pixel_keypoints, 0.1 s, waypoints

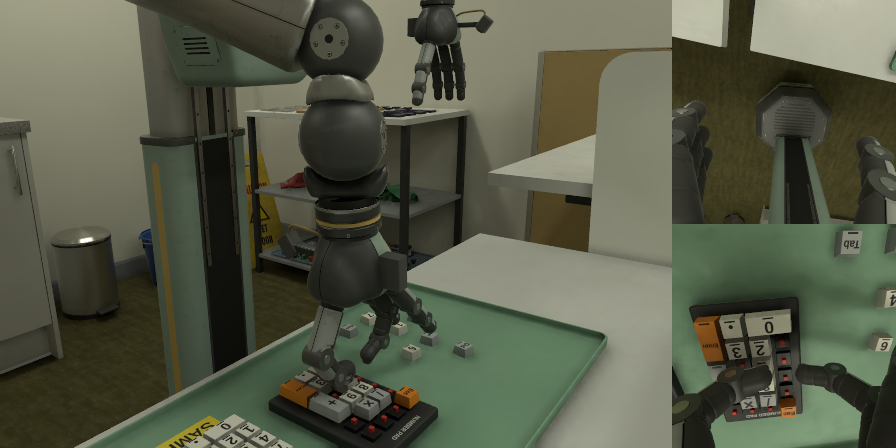R 22 145 561, 7 95 32, 63 -29 72, 18, tips 0 -19 129, 23 98 133, 0 17 130, -23 100 131. L 179 -235 1015, 2 96 27, -53 24 -81, 126, tips 0 76 145, 23 -74 147, 0 -74 147, -23 -74 147. Base. Camera 327, -2 -96 -27

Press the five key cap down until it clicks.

R514562504510738507531715501t500500500i500503497m500500500r500502498 L599200500581308500611302500 B500500500
